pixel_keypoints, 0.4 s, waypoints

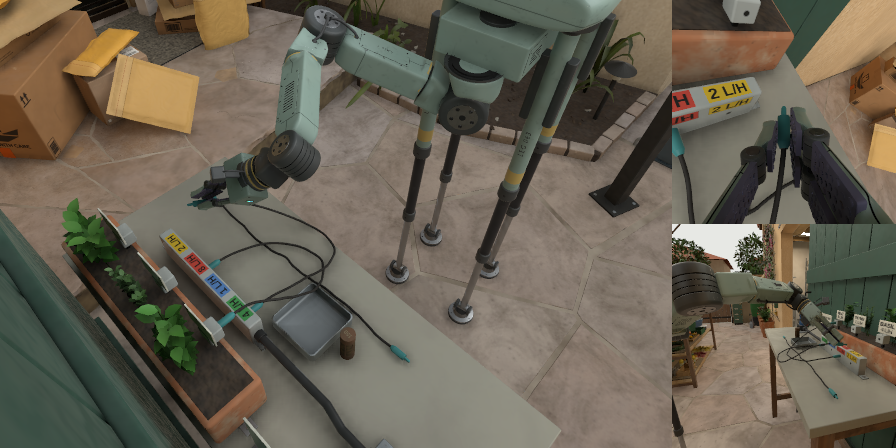R -262 -49 970, -78 28 56, -20 -96 19, 11. Base. Camera 1709, 0 -62 -78

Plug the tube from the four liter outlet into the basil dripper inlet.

R381417501342475476337462471 B500500500
